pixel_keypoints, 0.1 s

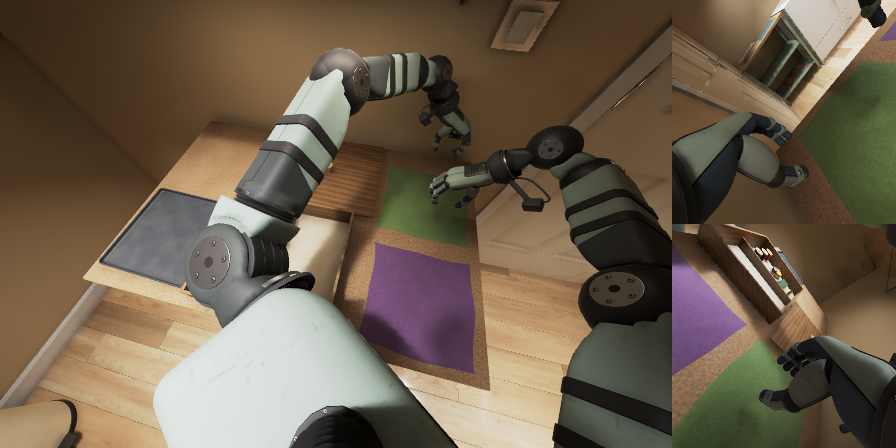R 265 -53 534, 0 49 87, -96 -25 14, 40, tips 13 13 104, 18 66 106, 3 66 105, -10 66 102. L 310 -210 630, 0 50 86, -96 -23 14, 40, tips 13 -13 105, 20 -66 106, 5 -65 105, -8 -34 55. Base. Head 48 60. Camera 566, 0 -50 -87

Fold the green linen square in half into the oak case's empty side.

R634413511622472508593462509t500500500m500500500r500500500 L628330508595386507619393506t500500500i500500500m500500500r500500499 B500500500
